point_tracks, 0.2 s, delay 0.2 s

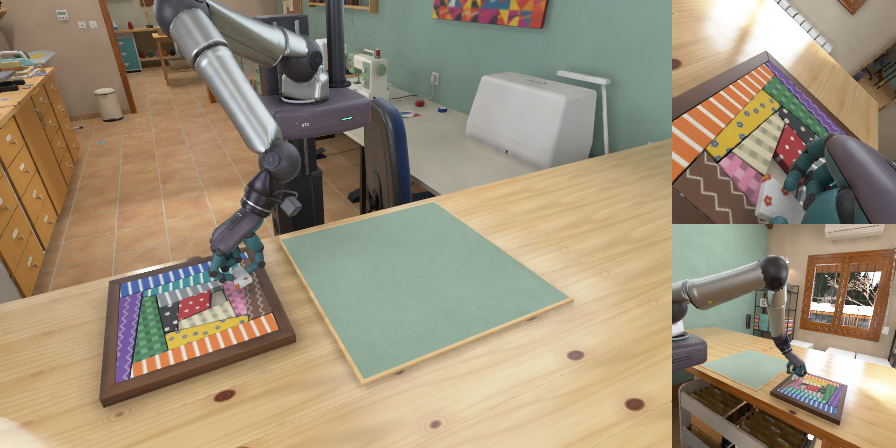R -185 103 781, 3 86 52, -86 29 -42, 14, tips 18 26 107, 18 66 108, 6 45 63, -10 42 56, -22 42 51. Base. Camera 536, -3 -86 -51
0: (229.0, 223.3, 0.719)
1: (247.9, 273.3, 0.788)
2: (231.0, 279.4, 0.774)
3: (0.018, 0.026, 0.107)
4: (0.018, 0.066, 0.108)
5: (0.006, 0.045, 0.063)
6: (-0.010, 0.042, 0.056)
7: (-0.022, 0.042, 0.051)
base: (0.000, 0.000, 0.000)

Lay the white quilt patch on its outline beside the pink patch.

0: (202.4, 236.9, 0.706)
1: (220.1, 288.5, 0.771)
2: (209.4, 291.3, 0.765)
3: (0.017, 0.029, 0.105)
4: (0.019, 0.060, 0.106)
5: (0.006, 0.045, 0.062)
6: (-0.011, 0.043, 0.056)
7: (-0.021, 0.041, 0.051)
